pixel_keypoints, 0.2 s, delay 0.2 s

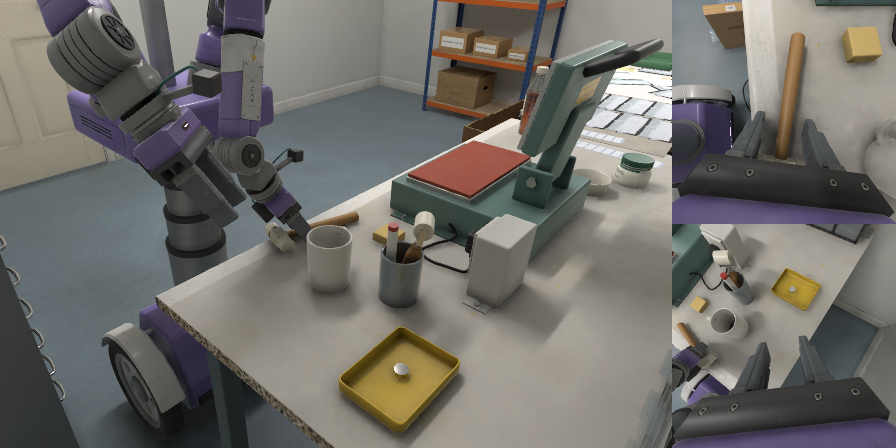R -136 -23 605, 56 73 40, -2 49 -87, 42. L -74 8 999, 44 59 68, 53 44 -73, 52. Camera 534, 1 -86 -50

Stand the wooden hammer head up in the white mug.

L433450501467510515460500486
